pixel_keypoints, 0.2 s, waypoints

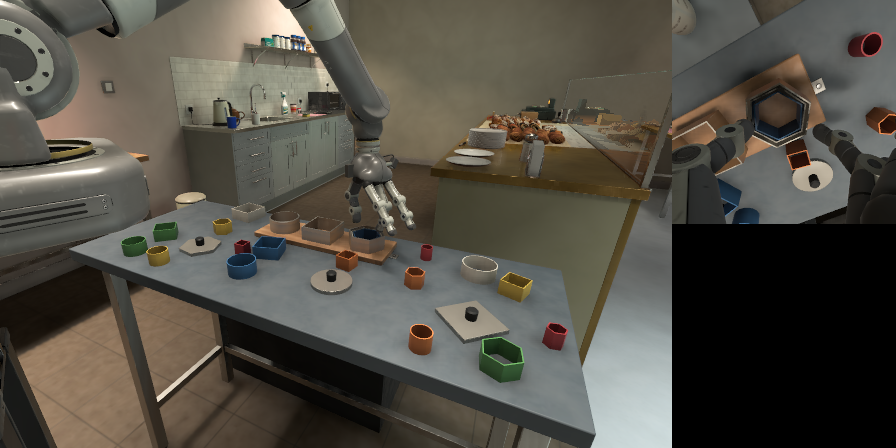R 83 -11 899, 3 94 33, 56 25 -79, 71, tips 0 -48 176, 30 124 157, 0 46 178, -30 124 157. Base. Camera 1271, 0 -93 -38

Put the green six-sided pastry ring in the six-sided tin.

R540423451526487458553502450t500500500i500500500m500500500r500501499 B500500500
